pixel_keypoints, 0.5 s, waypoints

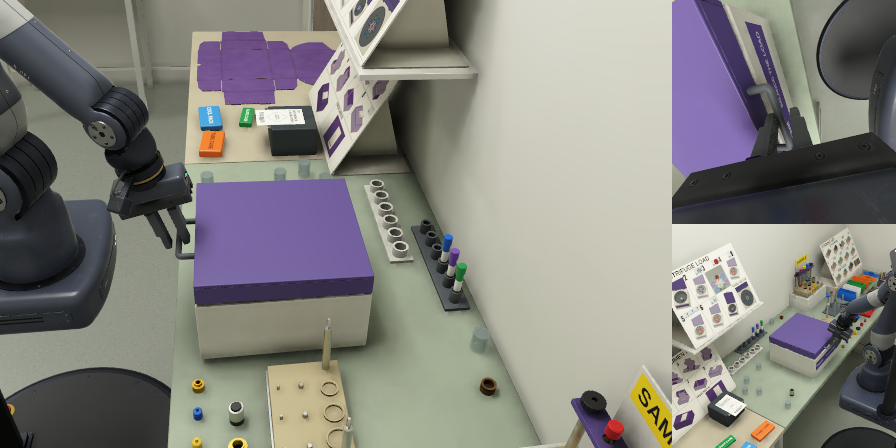R -258 22 997, 21 75 63, -97 26 1, 19. Base. Camera 792, 6 -79 -61

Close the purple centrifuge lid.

R303408481343496483323504483 B500500500
